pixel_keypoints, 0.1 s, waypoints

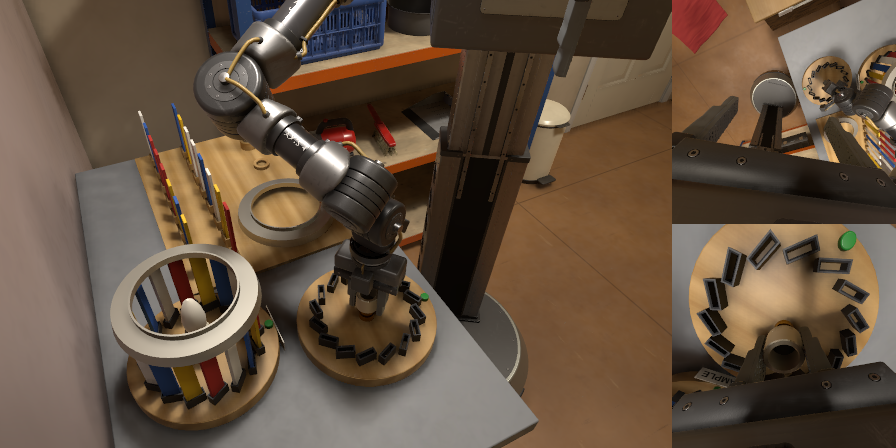R 56 140 865, 0 73 68, 91 29 -30, 40. L 288 -157 483, 0 73 68, -99 -10 10, 110. Base. Camera 759, 0 -73 -68

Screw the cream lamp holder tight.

R534547498517608497544623500 L844101501 B500500500
